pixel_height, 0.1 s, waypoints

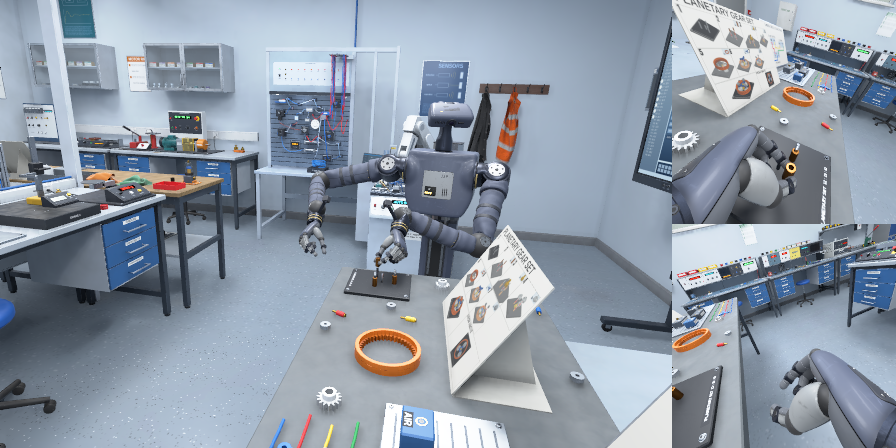R -46 507 1368, 48 64 -59, -77 0 -63, 12, tips 15 28 124, 15 66 126, 6 44 74, -10 41 66, -21 39 59. L 163 490 1250, -68 65 -34, -44 0 90, 4, tips 16 -33 124, 16 -58 125, 7 -45 63, -10 -43 56, -22 -42 51. Base. Camera 562, 1 28 96, 100 -3 0

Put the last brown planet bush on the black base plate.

R318251055500499501499t500500500i500500500m500499499l500500500 L378264058501500500496t501492498i501508497r499501500l501501501 B500500501
